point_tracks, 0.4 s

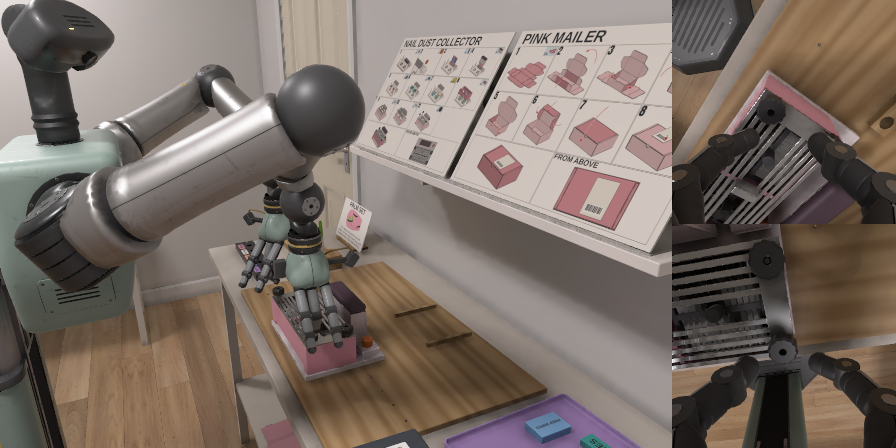R -49 181 966, 4 94 33, 31 31 -90, 36, tips 0 -28 145, 23 102 129, 0 26 146, -23 103 129. L -115 108 1157, 5 94 33, 58 -29 76, 36, tips 0 27 145, 23 -103 129, 0 -26 146, -23 -103 129. Base. Camera 614, -4 -95 -32
0: (305.1, 261.3, 0.926)
1: (304.8, 313.9, 0.991)
2: (312.7, 328.3, 0.941)
3: (0.000, -0.028, 0.145)
4: (0.023, 0.102, 0.129)
5: (0.000, 0.026, 0.146)
6: (-0.023, 0.103, 0.129)
10: (278.5, 220.5, 1.118)
11: (291.1, 267.2, 1.179)
12: (274.5, 276.4, 1.136)
13: (0.000, 0.027, 0.145)
14: (0.023, -0.103, 0.129)
15: (0.000, -0.026, 0.146)
16: (-0.023, -0.103, 0.129)
base: (0.000, 0.000, 0.000)

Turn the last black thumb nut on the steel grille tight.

0: (305.0, 261.3, 0.926)
1: (304.8, 313.8, 0.991)
2: (312.7, 328.3, 0.941)
3: (0.000, -0.027, 0.145)
4: (0.023, 0.102, 0.130)
5: (0.000, 0.027, 0.147)
6: (-0.023, 0.103, 0.130)
10: (271.7, 222.7, 1.113)
11: (275.7, 269.0, 1.179)
12: (277.2, 279.4, 1.126)
13: (0.000, 0.028, 0.144)
14: (0.023, -0.102, 0.129)
